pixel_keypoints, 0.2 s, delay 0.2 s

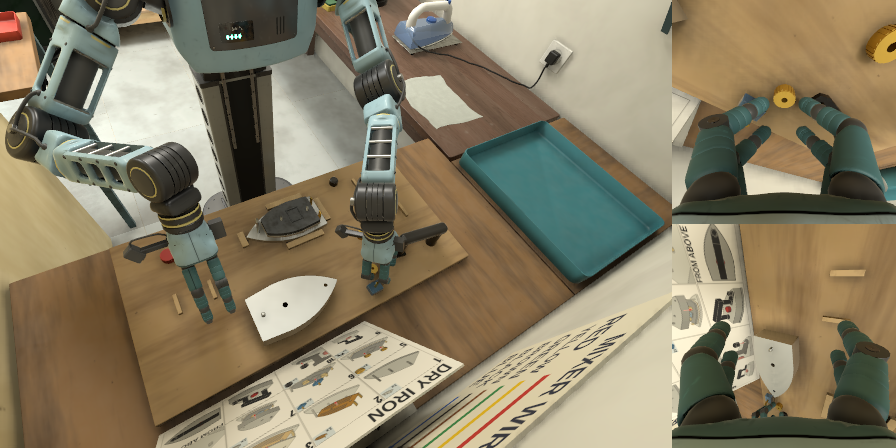R -221 110 582, 7 83 56, -51 -45 73, 112, tips 19 -64 131, 19 64 131, -19 64 131, -19 -64 131. L 102 99 743, 15 62 77, 35 -76 55, 30, tips 19 23 131, 19 -23 131, -19 -23 131, -19 23 131. Base. Camera 1507, 13 -54 -83

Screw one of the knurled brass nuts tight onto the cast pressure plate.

R352509500383627504366563497t500500500i500500500m500500500r500500500 L541520510546551511540582507t500500500i500500500m500500500r500500500 B500500500
